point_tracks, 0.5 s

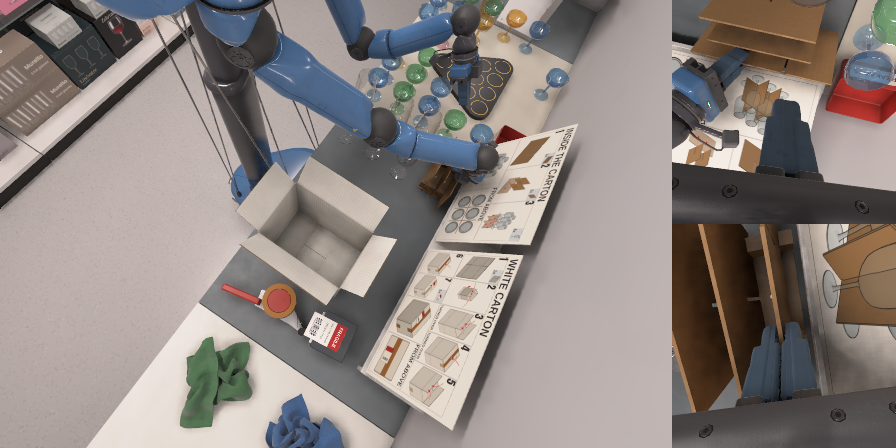R 432 -167 1106, 9 6 99, 85 52 -11, 6. L 401 -386 995, 26 68 68, 59 -67 44, 0. Base. Camera 1105, 7 -32 -94
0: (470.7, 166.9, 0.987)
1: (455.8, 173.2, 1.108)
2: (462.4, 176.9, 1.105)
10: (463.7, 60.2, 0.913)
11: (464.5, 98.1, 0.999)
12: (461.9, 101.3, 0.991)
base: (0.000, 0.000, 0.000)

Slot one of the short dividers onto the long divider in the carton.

0: (477.7, 159.7, 0.945)
1: (462.3, 167.5, 1.066)
2: (467.6, 170.5, 1.064)
10: (461.2, 76.0, 0.919)
11: (458.6, 108.9, 1.021)
12: (456.8, 116.8, 0.997)
